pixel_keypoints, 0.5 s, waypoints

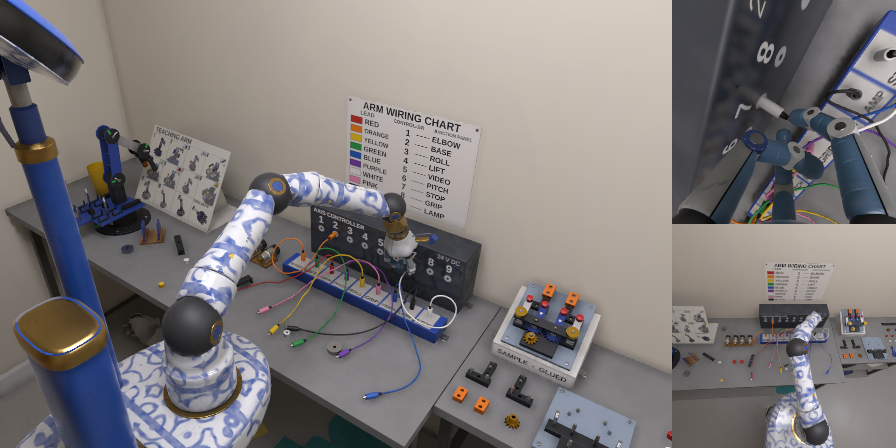R 200 119 1526, 24 64 73, -60 69 -41, 24, tips 0 28 102, 13 8 146, -14 8 146. Base. Camera 1841, 1 -85 -53

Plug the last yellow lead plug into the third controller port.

R537511476543550475541564470t500500500i500500500m500500500 B500500500
